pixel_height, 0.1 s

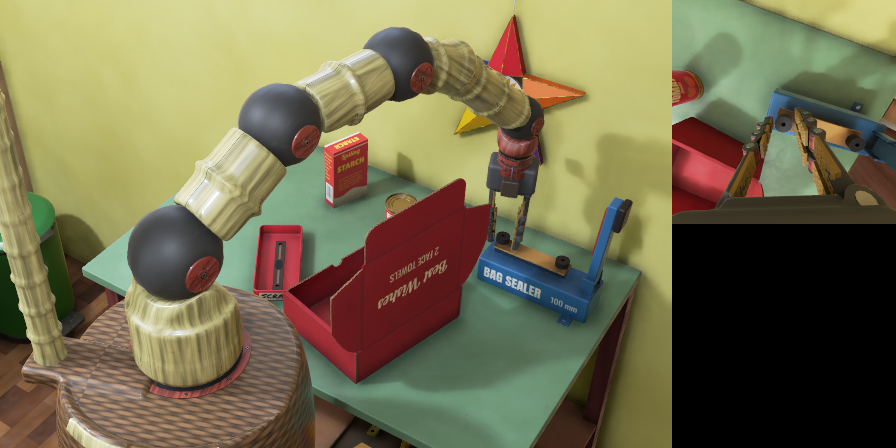R 326 1314 1530, -1 100 0, 97 1 -24, 36. Base. Camera 1425, 0 64 77, 100 1 0

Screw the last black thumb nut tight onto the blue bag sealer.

R503233110500448500500 B500500500
